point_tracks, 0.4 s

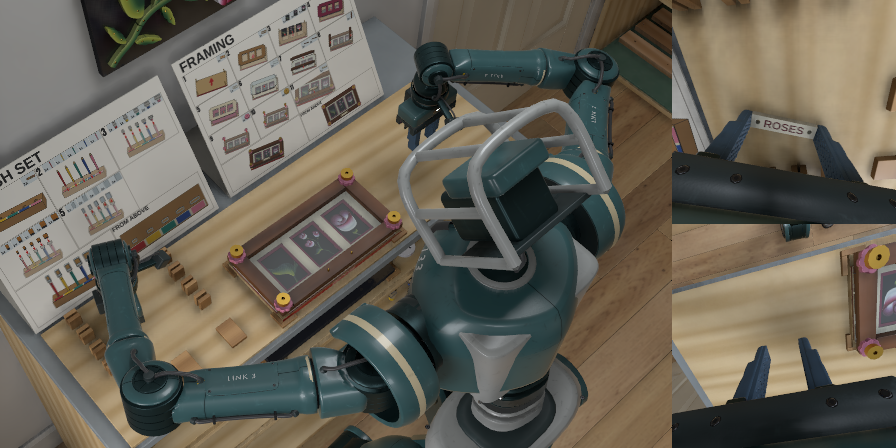R 165 -164 1866, -3 56 83, -75 54 -39, 34. L -374 174 1749, -3 55 83, 40 77 -50, 72. Base. Camera 1588, 3 -55 -83
0: (427.3, 96.6, 1.766)
1: (430.6, 131.0, 1.876)
2: (410.6, 145.2, 1.855)
10: (118.0, 286.2, 1.649)
11: (135.7, 340.5, 1.726)
12: (120.7, 298.6, 1.772)
base: (0.000, 0.000, 0.000)

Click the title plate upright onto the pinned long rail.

0: (427.2, 96.6, 1.767)
1: (430.5, 131.0, 1.877)
2: (410.5, 145.2, 1.856)
10: (116.4, 280.9, 1.635)
11: (133.2, 332.9, 1.716)
12: (120.2, 296.7, 1.755)
